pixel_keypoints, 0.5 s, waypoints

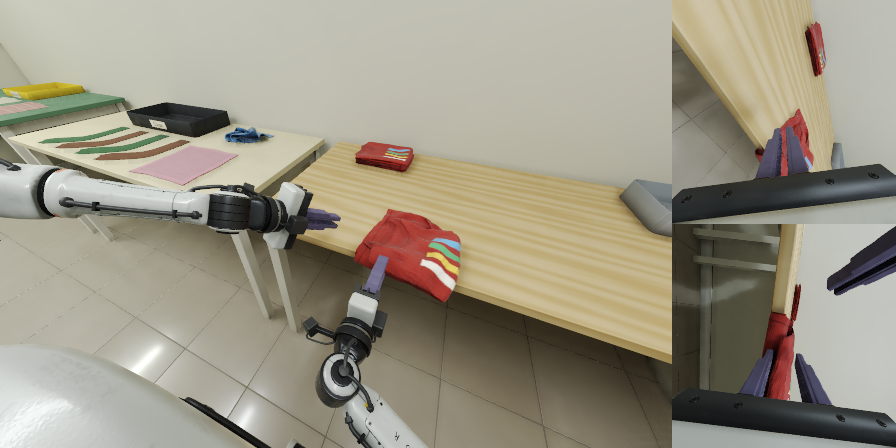R 108 107 548, 41 -52 75, 4 -81 -59, 41. L -8 -8 571, 64 5 76, 40 -87 -28, 9. Base. Head 24 40. Camera 448, 0 -77 -64

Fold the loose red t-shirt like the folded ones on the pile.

R531606505544562504548535505 L459489500499484498493503502 B500500500
